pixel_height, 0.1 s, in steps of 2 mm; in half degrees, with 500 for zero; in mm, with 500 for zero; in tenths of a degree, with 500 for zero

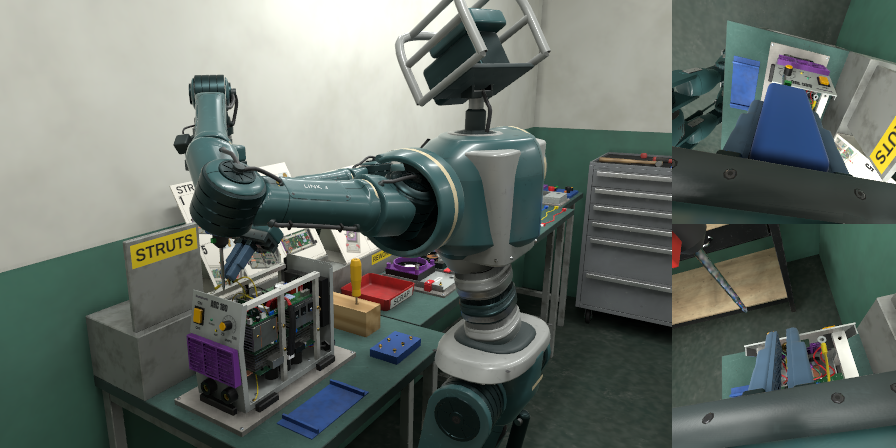R -216 384 1073, -45 65 -61, -81 0 59, 8. L -215 245 1009, 0 100 0, -81 0 59, 42. Base. Camera 1480, 0 26 97, 100 2 0

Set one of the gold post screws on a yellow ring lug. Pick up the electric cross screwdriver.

R229274545500500500492 L218210618500500500490 B500500500
